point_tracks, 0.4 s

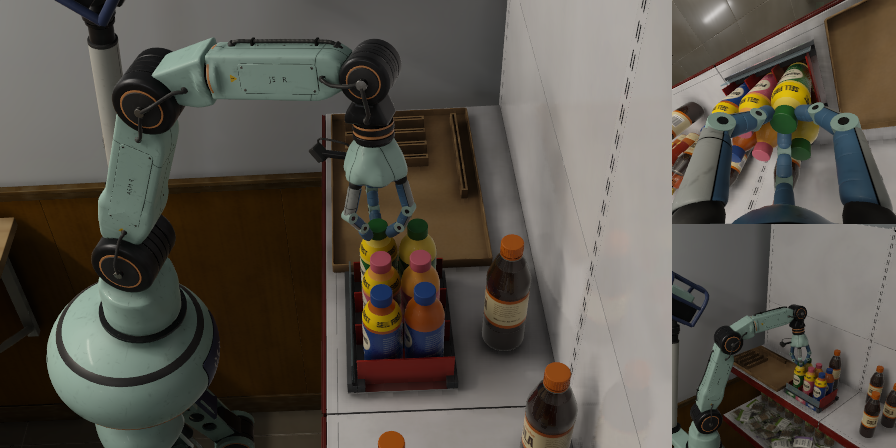R 64 4 1440, 7 85 53, 79 -37 49, 25, tips 0 -21 146, 19 11 146, -16 10 145. Base. Camera 1199, -6 -71 -70
0: (373.8, 155.5, 1.377)
1: (365.9, 231.4, 1.429)
2: (388.7, 220.4, 1.451)
3: (0.000, -0.021, 0.146)
4: (0.019, 0.011, 0.146)
5: (-0.016, 0.010, 0.145)
base: (0.000, 0.000, 0.000)

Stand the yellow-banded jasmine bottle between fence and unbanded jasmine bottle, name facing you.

0: (374.0, 158.2, 1.381)
1: (369.9, 231.9, 1.437)
2: (385.3, 224.5, 1.452)
3: (0.000, -0.014, 0.143)
4: (0.010, 0.006, 0.142)
5: (-0.008, 0.006, 0.141)
